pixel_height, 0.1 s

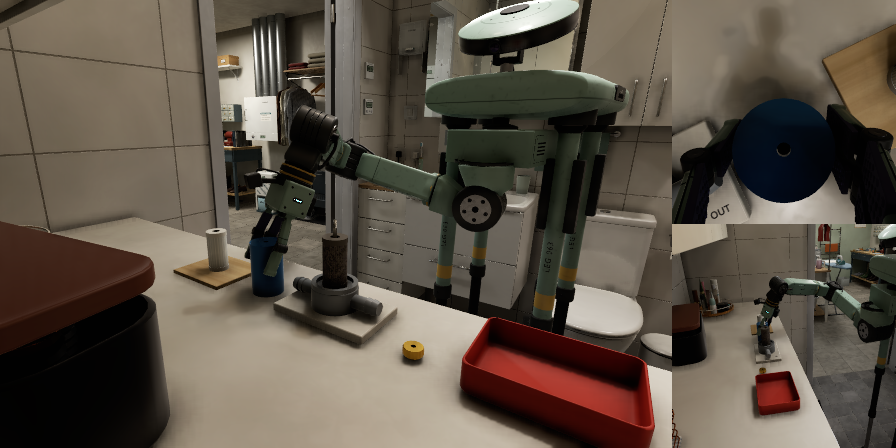R -127 236 629, -36 91 -19, -46 0 89, 68. Base. Camera 297, 0 26 97, 100 0 0

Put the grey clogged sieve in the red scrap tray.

R264255068500500500508 B500500500
